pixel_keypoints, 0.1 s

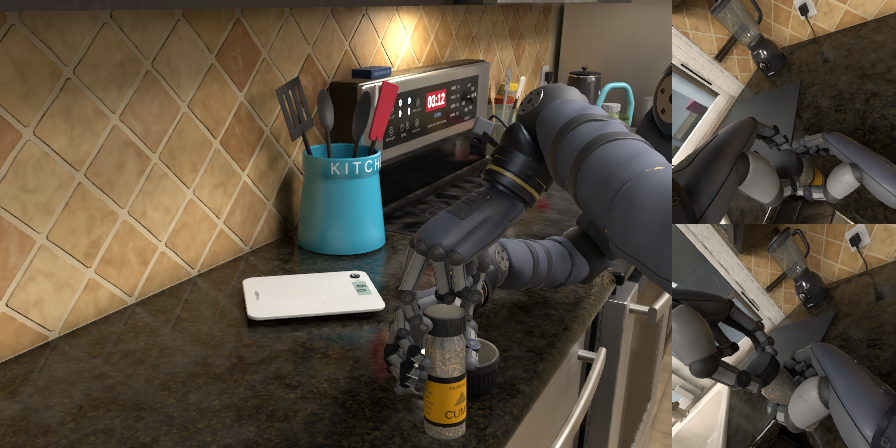R 112 145 754, 14 51 -85, -99 4 -14, 35, tips 16 20 124, 21 70 125, 4 71 125, -12 71 122, -28 87 110. L 112 92 744, 0 95 30, 93 -11 34, 35, tips 16 -23 124, 25 -71 126, 6 -73 124, -11 -42 56, -22 -42 51. Camera 1395, 0 -96 -30

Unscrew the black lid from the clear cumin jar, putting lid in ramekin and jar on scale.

R579603499625703498587706501t503542483i499475491m500485495r501492498l500500500 L610462501616621506593639493t507457481i496524493m499520492r500500500l500500500
